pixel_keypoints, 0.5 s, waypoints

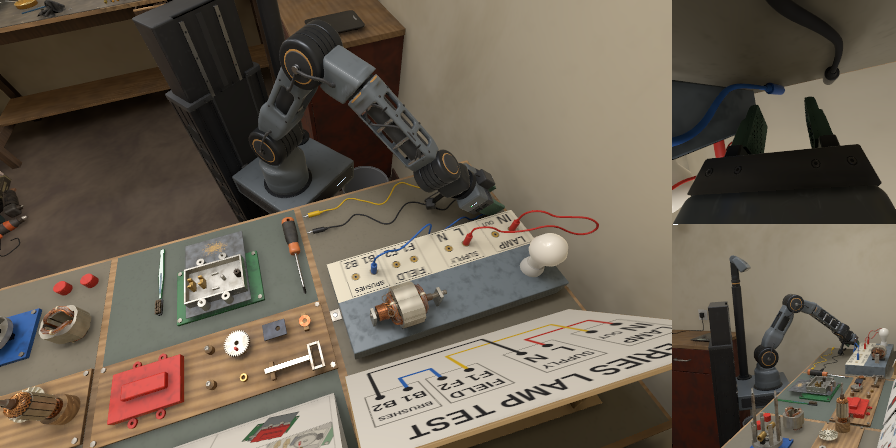R 367 -59 739, 83 27 48, -6 -82 57, 49. Base. Camera 643, -8 -57 -82

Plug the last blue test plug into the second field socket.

R622446519659484522647452521 B500500500
